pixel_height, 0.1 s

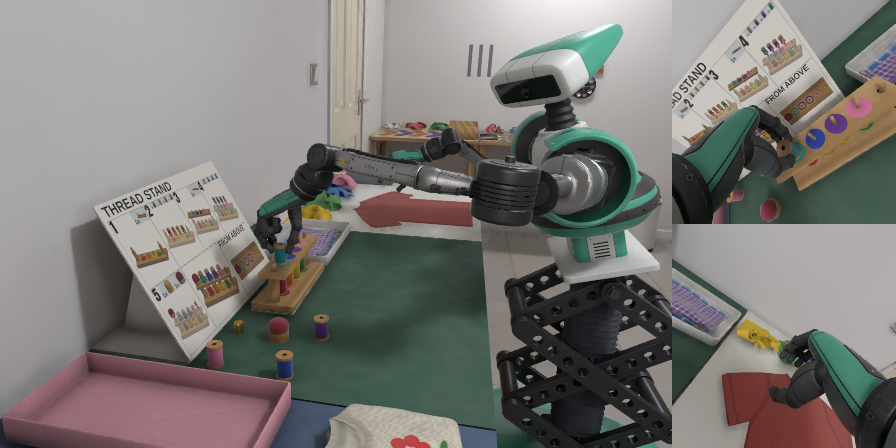R 172 367 1605, -38 92 12, -87 -40 28, 47, tips 14 16 124, 21 78 125, 4 78 125, -13 78 122, -28 80 110. L -111 370 1028, -1 100 1, 95 2 -31, 18, tips 14 -29 124, 23 -60 125, 5 -63 125, -10 -43 56, -22 -42 51. Base. Camera 496, 0 30 95, 100 -1 0

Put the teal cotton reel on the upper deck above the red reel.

Rt500500500i500500500r500501500l500500500 L279247123500500500485t502477493i497516494m500509496r500500500l501500500
